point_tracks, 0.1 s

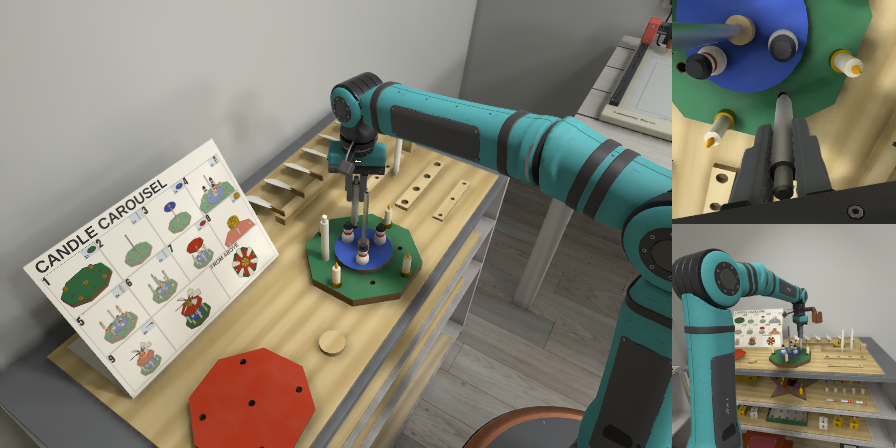R 41 -62 1078, 0 72 70, -100 -5 4, 14. Base. Camera 834, 0 -72 -70
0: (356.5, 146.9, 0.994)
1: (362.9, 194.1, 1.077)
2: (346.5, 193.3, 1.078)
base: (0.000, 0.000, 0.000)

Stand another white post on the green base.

0: (356.8, 147.7, 0.995)
1: (359.7, 194.6, 1.079)
2: (350.1, 194.2, 1.080)
